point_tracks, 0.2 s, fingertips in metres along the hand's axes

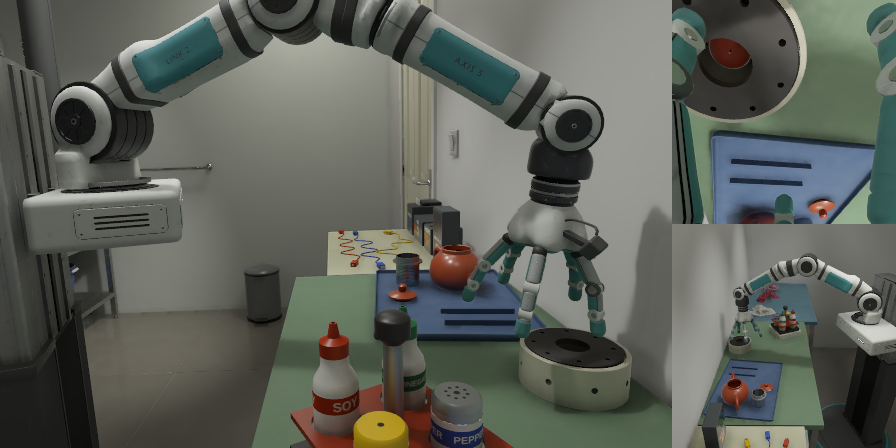R 284 111 654, -5 95 29, -67 -25 70, 158, tips 0 -89 147, 87 -28 146, 52 71 147, -52 71 147, -85 -27 147. Base. Camera 348, -4 -98 -17
0: (547.0, 220.6, 0.618)
1: (597.4, 325.2, 0.591)
2: (476.4, 279.2, 0.716)
3 thumb: (0.000, -0.089, 0.147)
4 index: (0.087, -0.028, 0.146)
5 middle: (0.052, 0.071, 0.147)
6 ring: (-0.052, 0.071, 0.147)
7 little: (-0.085, -0.027, 0.147)
base: (0.000, 0.000, 0.000)

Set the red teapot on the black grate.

0: (546.7, 220.6, 0.619)
1: (597.0, 325.0, 0.592)
2: (476.2, 279.1, 0.716)
3 thumb: (0.000, -0.087, 0.146)
4 index: (0.085, -0.028, 0.146)
5 middle: (0.052, 0.072, 0.146)
6 ring: (-0.053, 0.072, 0.146)
7 little: (-0.084, -0.027, 0.146)
